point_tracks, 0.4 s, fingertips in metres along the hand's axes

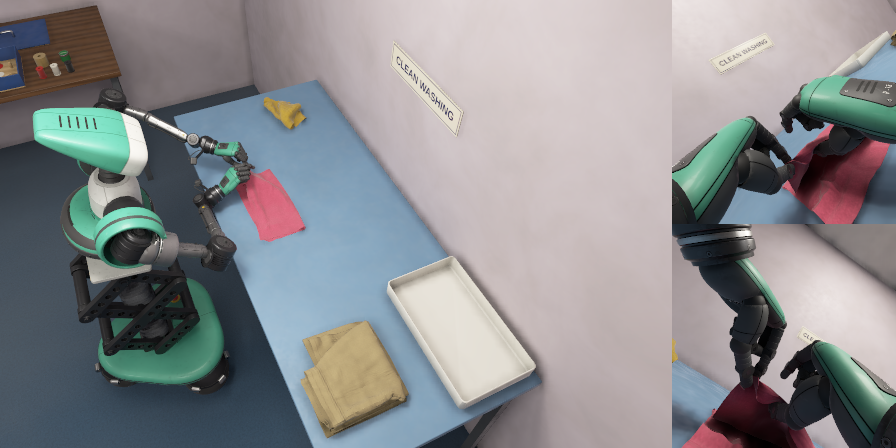R -335 -202 2011, 76 -19 62, 30 -74 -60, 20, tips 15 23 124, 16 71 125, 6 43 74, -10 40 66, -21 39 60. L -360 -228 2043, 59 59 56, -79 27 55, 0, tips 16 -39 124, 16 -53 125, 6 -45 63, -10 -43 56, -22 -41 51. Base. Camera 2320, 2 -63 -77
0: (222.2, 175.8, 1.937)
1: (248.7, 175.7, 2.023)
2: (250.7, 167.6, 1.999)
3 thumb: (0.015, 0.023, 0.124)
4 index: (0.016, 0.071, 0.125)
5 middle: (0.006, 0.043, 0.074)
6 ring: (-0.010, 0.040, 0.066)
7 little: (-0.021, 0.039, 0.060)
10: (223.5, 145.8, 1.976)
11: (243.1, 166.8, 2.048)
12: (246.6, 165.2, 2.037)
13 thumb: (0.016, -0.039, 0.124)
14 index: (0.016, -0.053, 0.125)
15 middle: (0.006, -0.045, 0.063)
16 ring: (-0.010, -0.043, 0.056)
17 little: (-0.022, -0.041, 0.051)
base: (0.000, 0.000, 0.000)

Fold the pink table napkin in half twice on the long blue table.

0: (217.2, 181.7, 1.939)
1: (243.5, 182.0, 2.026)
2: (245.7, 174.0, 2.003)
3 thumb: (0.015, 0.022, 0.124)
4 index: (0.015, 0.071, 0.125)
5 middle: (0.006, 0.043, 0.075)
6 ring: (-0.010, 0.040, 0.067)
7 little: (-0.021, 0.039, 0.059)
10: (225.6, 142.7, 1.962)
11: (244.2, 164.0, 2.039)
12: (247.9, 162.3, 2.029)
13 thumb: (0.020, -0.070, 0.108)
14 index: (0.023, -0.023, 0.107)
17 little: (-0.021, -0.041, 0.051)
